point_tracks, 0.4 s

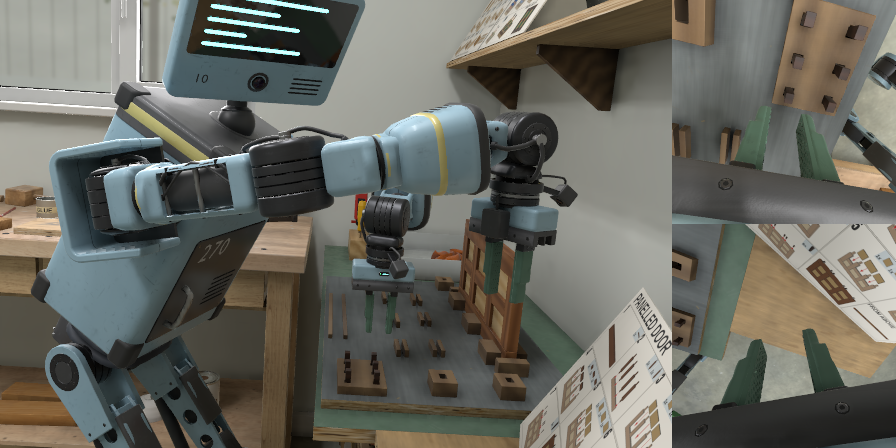R 233 90 859, -6 98 18, 57 18 -80, 35. L 80 190 1157, -6 98 19, -100 -6 -1, 26. Base. Camera 504, 6 -98 -18
0: (513.2, 202.7, 0.837)
1: (487.9, 283.1, 0.881)
2: (519.3, 293.9, 0.836)
10: (382.7, 262.4, 1.134)
11: (365.5, 323.9, 1.157)
12: (390.0, 325.3, 1.157)
base: (0.000, 0.000, 0.000)

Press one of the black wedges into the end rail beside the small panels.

0: (513.3, 202.8, 0.837)
1: (488.0, 283.2, 0.881)
2: (519.4, 293.9, 0.837)
10: (378.8, 279.4, 1.137)
11: (361.7, 340.6, 1.159)
12: (386.2, 342.1, 1.159)
